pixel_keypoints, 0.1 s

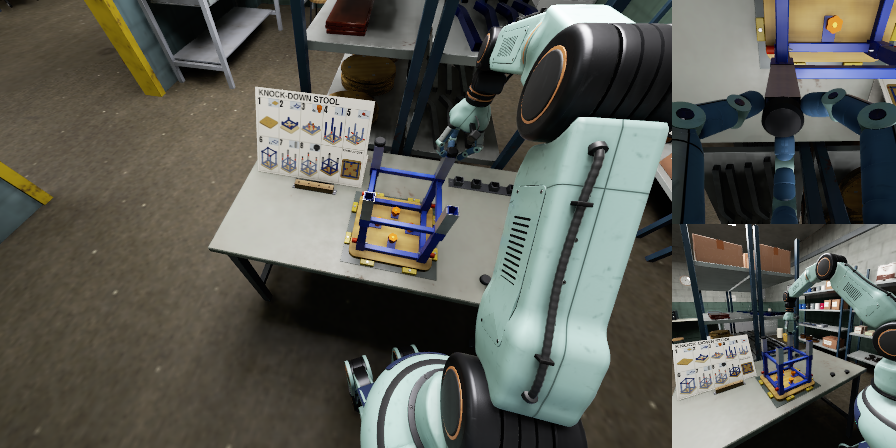R 328 -206 709, -2 56 83, -74 -57 37, 34, tips 0 -26 145, 21 12 144, -21 13 145. Base. Camera 783, 0 -55 -84

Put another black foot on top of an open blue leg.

R635329495626397493604380499t500495501i506504502m494503501 B500500500
